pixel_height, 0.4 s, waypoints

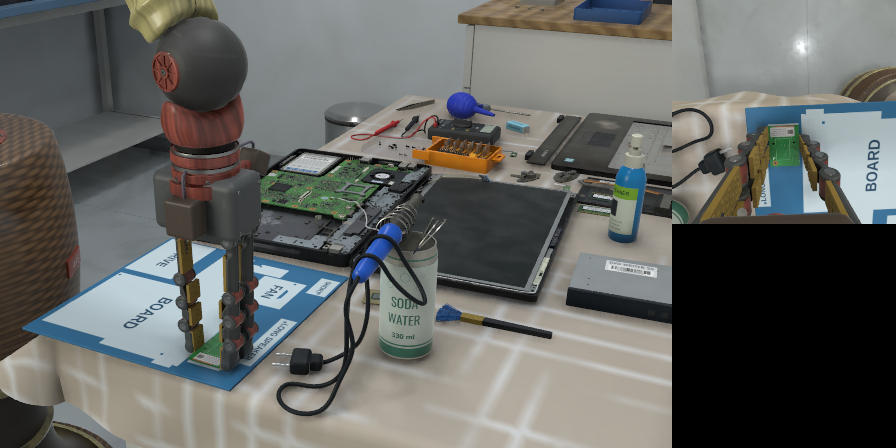R -119 433 733, 0 100 0, -90 -1 44, 38. Base. Camera 457, 0 39 92, 100 -1 0

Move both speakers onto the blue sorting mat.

R214336024500500500515
